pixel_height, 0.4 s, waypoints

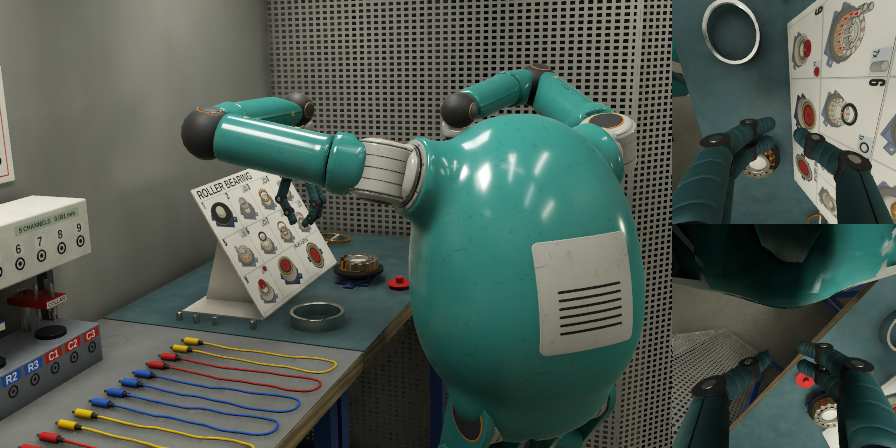R 237 401 1619, -1 100 0, -94 -1 -35, 28, tips 0 -23 146, 12 22 147, -12 22 147. L -89 398 1706, -1 100 0, -89 -1 46, 20, tips 0 19 146, 12 -17 147, -12 -18 147. Base. Camera 577, -1 24 97, 100 3 0

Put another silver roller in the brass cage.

R456224176500500500499t500500500i500500500m500500500 L300217179500500500501i500500500m500500500 B513489558
